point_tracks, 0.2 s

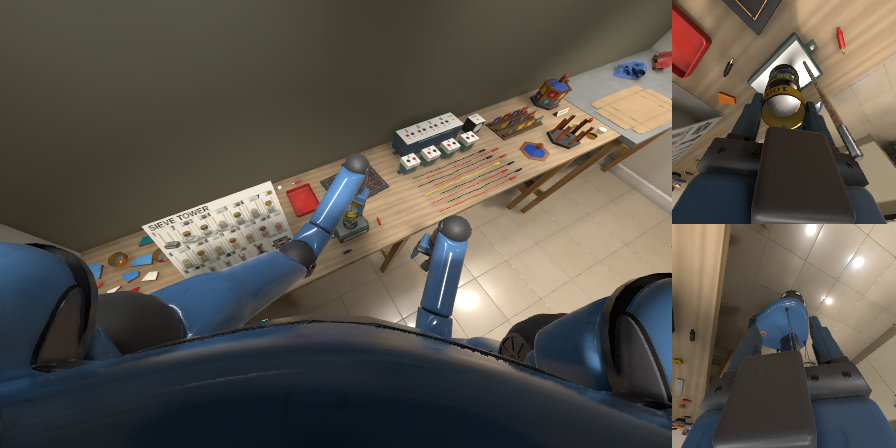R 309 123 779, 0 49 87, 88 41 -23, 69. L 61 -59 851, 0 49 87, 90 38 -21, 58. Base. Camera 883, 0 -48 -88
0: (437.5, 244.4, 0.674)
1: (411.5, 252.6, 0.789)
2: (436.3, 264.1, 0.769)
10: (353.2, 187.8, 0.746)
11: (360.5, 211.4, 0.842)
12: (341.7, 203.8, 0.859)
base: (0.000, 0.000, 0.000)

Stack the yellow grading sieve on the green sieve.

0: (437.7, 244.6, 0.674)
1: (411.6, 252.7, 0.789)
2: (436.5, 264.2, 0.769)
10: (353.3, 189.0, 0.750)
11: (359.2, 211.8, 0.847)
12: (342.9, 205.2, 0.862)
